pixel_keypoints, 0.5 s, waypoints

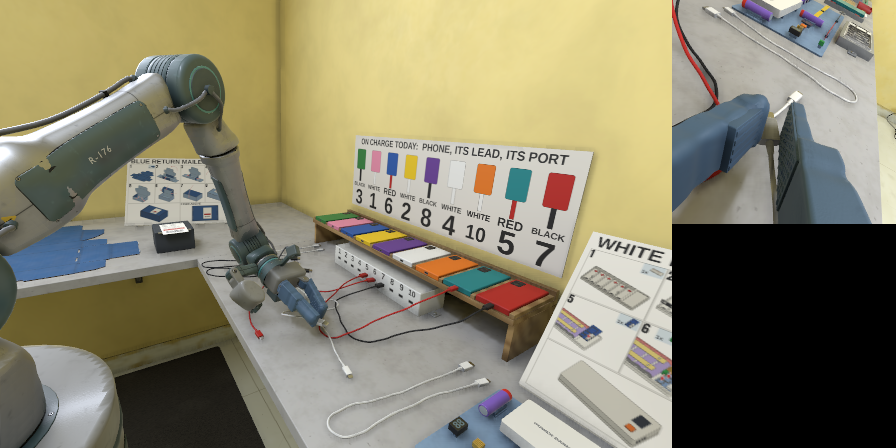R -43 187 666, 67 53 -52, -66 10 -75, 13. Base. Camera 426, 4 -96 -28

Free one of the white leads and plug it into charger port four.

R450556618494583698493588703 B500500500
